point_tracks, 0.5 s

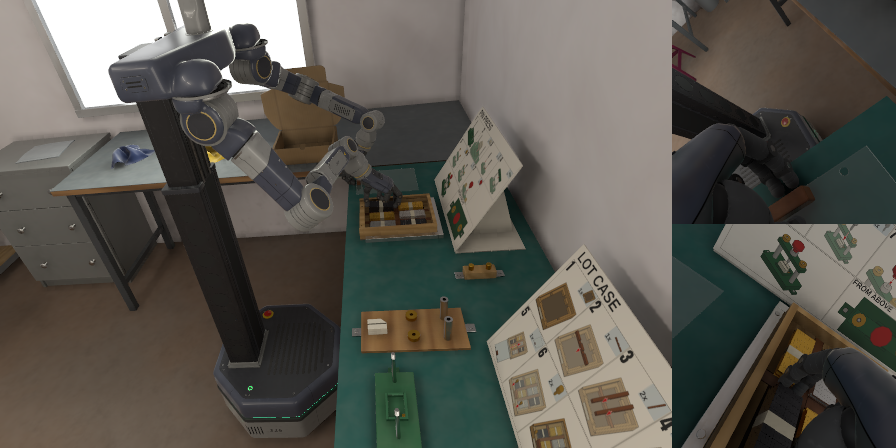R 146 -68 1380, 5 77 64, 100 -2 -6, 74, tips 15 4 124, 24 93 126, 6 93 125, -10 42 56, -22 42 51. L 82 -167 1581, 32 79 53, 95 -23 -22, 23, tips 15 -28 124, 24 -66 126, 6 -66 125, -10 -40 66, -22 -39 60. Base. Camera 782, -12 -82 -56
0: (380.3, 170.9, 1.304)
1: (365.3, 202.3, 1.383)
2: (394.2, 201.8, 1.377)
3: (0.015, 0.004, 0.124)
4: (0.024, 0.093, 0.126)
5: (0.006, 0.093, 0.125)
6: (-0.010, 0.042, 0.056)
7: (-0.022, 0.042, 0.051)
10: (347.4, 150.1, 1.517)
11: (362.6, 176.8, 1.576)
12: (351.5, 179.8, 1.586)
13: (0.015, -0.028, 0.124)
14: (0.024, -0.066, 0.126)
15: (0.006, -0.066, 0.125)
16: (-0.010, -0.040, 0.066)
17: (-0.022, -0.039, 0.060)
base: (0.000, 0.000, 0.000)

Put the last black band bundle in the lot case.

0: (378.2, 170.7, 1.319)
1: (367.8, 204.1, 1.391)
2: (392.0, 202.4, 1.384)
3: (0.016, 0.025, 0.123)
4: (0.023, 0.083, 0.126)
5: (0.006, 0.081, 0.124)
10: (347.3, 150.1, 1.517)
11: (362.6, 176.8, 1.576)
12: (351.5, 179.8, 1.586)
13: (0.015, -0.027, 0.124)
14: (0.024, -0.066, 0.125)
17: (-0.021, -0.039, 0.060)
